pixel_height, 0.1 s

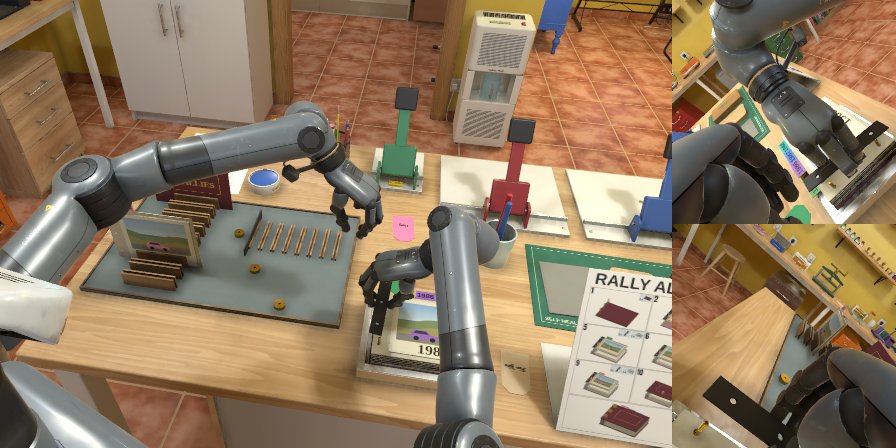R 108 746 641, -15 99 6, -97 -16 20, 20, tips 17 28 124, 25 65 125, 6 64 124, -14 42 57. L 51 641 731, -2 100 2, -96 -3 28, 13, tips 17 -32 124, 25 -62 125, 6 -61 125, -13 -40 67. Base. Camera 870, 2 65 76, 100 -3 0

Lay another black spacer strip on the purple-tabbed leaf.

R382306110497496490485t501510497i500496499m500495498r500499500 L353226227501499501501t500500500i500499500r500500500 B500500500
